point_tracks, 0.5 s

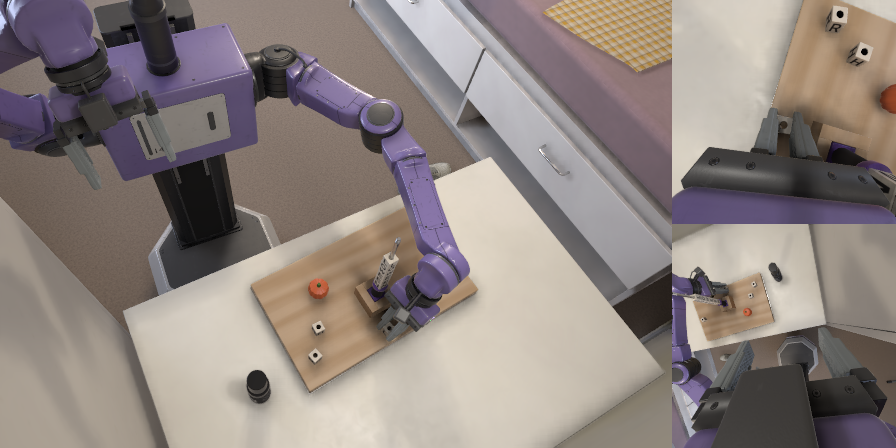R -281 -83 678, 17 73 66, -90 38 -18, 94. L 111 220 1033, -42 67 62, -62 -70 34, 20. Base. Camera 1042, 8 -49 -87
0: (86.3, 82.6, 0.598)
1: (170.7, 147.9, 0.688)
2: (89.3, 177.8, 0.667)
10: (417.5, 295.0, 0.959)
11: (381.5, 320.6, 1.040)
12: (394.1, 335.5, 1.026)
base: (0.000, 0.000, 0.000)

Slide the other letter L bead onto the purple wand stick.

0: (86.1, 82.4, 0.598)
1: (170.5, 147.7, 0.688)
2: (89.1, 177.6, 0.667)
10: (440.0, 261.4, 0.876)
11: (404.8, 299.4, 0.951)
12: (413.0, 306.5, 0.945)
